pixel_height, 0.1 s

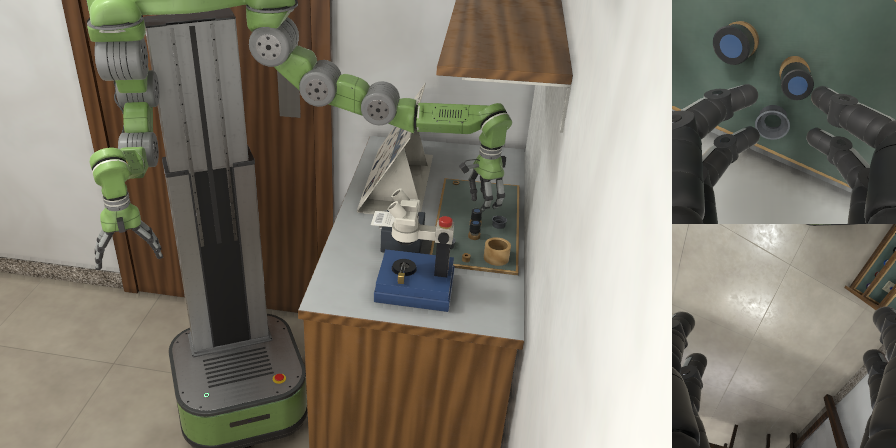R -531 1034 1467, 1 100 1, 96 -1 29, 126, tips 18 -74 147, 18 74 147, -18 74 147, -18 -74 147. L 415 1058 1758, 1 100 2, -30 -1 95, 38, tips 19 27 146, 18 -27 147, -18 -28 146, -18 27 146. Base. Camera 1155, -1 54 84, 100 1 0

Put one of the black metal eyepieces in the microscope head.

R131250127498500501500i500500500m500500500 L485198094498500501500t500499500i500500500m500500500r500500500 B498502501
